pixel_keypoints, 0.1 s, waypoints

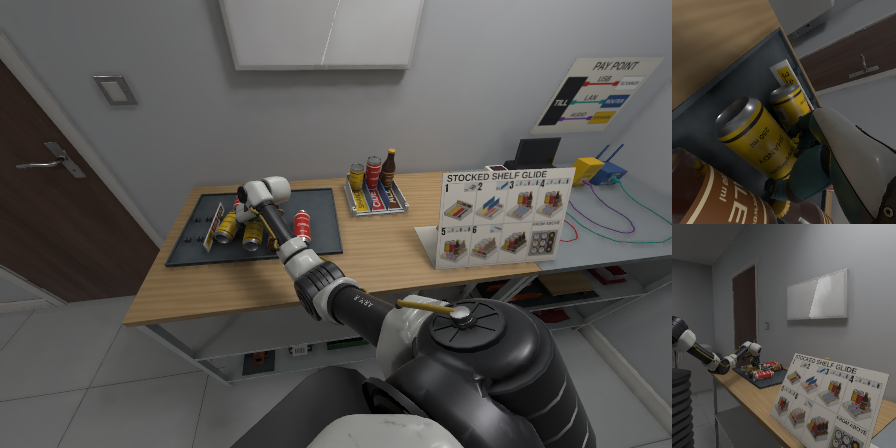R -287 4 790, -6 40 91, -99 7 -10, 36, tips 15 12 124, 15 83 126, 7 43 74, -10 40 66, -22 39 60. Base. Head -40 43. Camera 602, 2 -71 -70

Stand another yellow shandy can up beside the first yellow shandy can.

R408477500423500499412501501t501513499i501487499m500500497r500500497l501500497 B500500501 E501500
